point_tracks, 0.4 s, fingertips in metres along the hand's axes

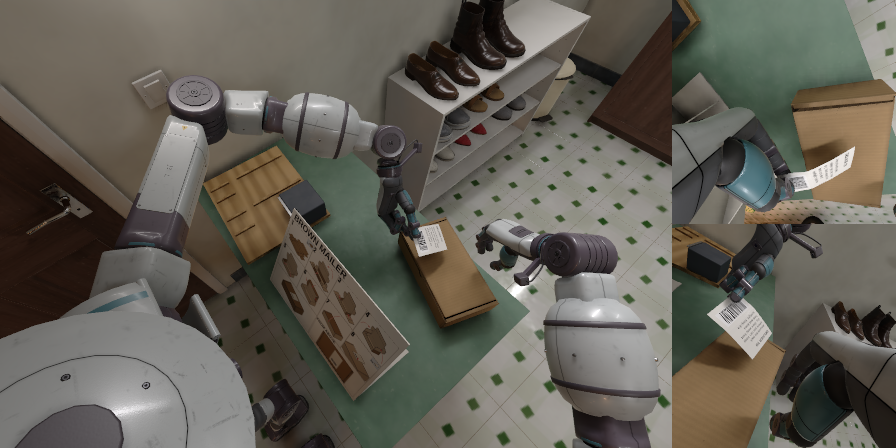R 401 83 824, 7 51 86, -31 -81 50, 27, tips 21 35 153, 29 82 155, 6 82 154. L 204 26 850, 51 84 -19, 44 -45 -78, 0, tips 21 -48 153, 25 -64 154, 9 -56 79. Base. Camera 1735, -7 -50 -86
0: (507.6, 232.7, 0.721)
1: (494.3, 262.9, 0.812)
2: (484.3, 247.5, 0.835)
3 thumb: (0.021, 0.035, 0.153)
4 index: (0.029, 0.082, 0.155)
5 middle: (0.006, 0.082, 0.154)
10: (386.9, 196.1, 0.873)
11: (413.7, 231.2, 0.842)
12: (409.0, 234.4, 0.858)
13 thumb: (0.021, -0.048, 0.153)
14 index: (0.025, -0.064, 0.154)
15 middle: (0.009, -0.056, 0.079)
base: (0.000, 0.000, 0.000)

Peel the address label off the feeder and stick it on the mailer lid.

0: (507.7, 232.7, 0.721)
1: (494.4, 262.8, 0.812)
2: (484.4, 247.4, 0.835)
3 thumb: (0.021, 0.034, 0.153)
10: (417.2, 210.7, 0.852)
11: (443.6, 248.7, 0.821)
12: (437.9, 251.6, 0.836)
13 thumb: (0.022, -0.058, 0.150)
14 index: (0.026, -0.056, 0.151)
